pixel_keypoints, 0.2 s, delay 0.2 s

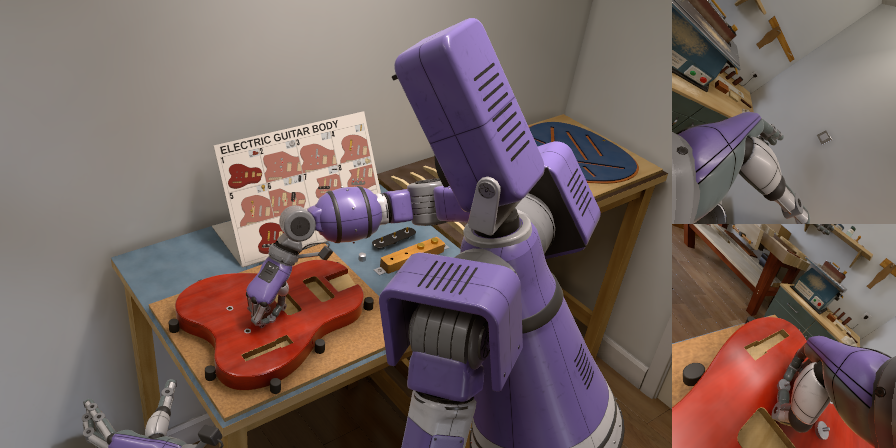R -142 208 1643, -4 81 59, -62 44 -65, 6, tips 18 32 106, 18 61 107, 6 44 71, -10 41 63. L -300 254 1121, -29 -57 77, 95 -23 19, 96, tips 15 12 123, 21 -106 124, 4 -106 125, -13 -107 122. Base. Camera 1181, 5 -81 -58

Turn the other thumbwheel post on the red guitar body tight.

R434578501438642496429643505t501505498i501493497m500500496r500500496 L303854500 B500500500
